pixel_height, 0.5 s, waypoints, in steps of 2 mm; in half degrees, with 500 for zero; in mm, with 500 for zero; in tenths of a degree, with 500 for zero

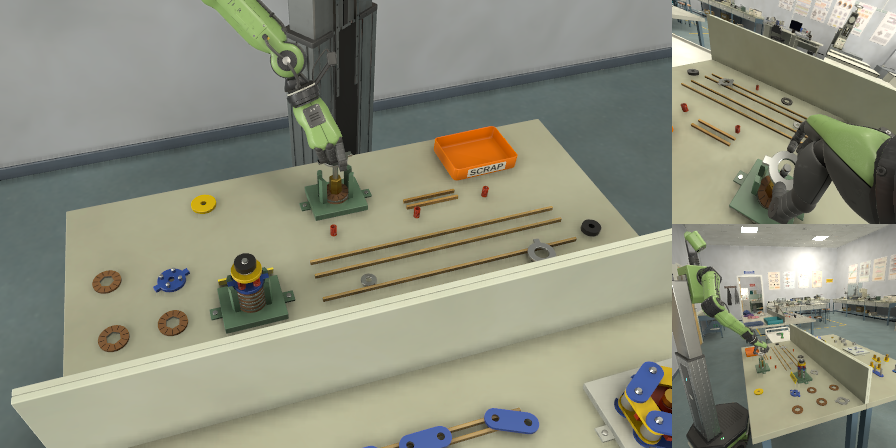R -7 827 982, 22 97 14, 33 6 -94, 31, tips 16 16 109, 16 78 109, 7 45 63, -10 43 57. Base. Camera 1749, -1 72 69, 100 1 0

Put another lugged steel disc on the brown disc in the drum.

R337172442500513500485t500504499i501496499m500500500r500500500 B500500500
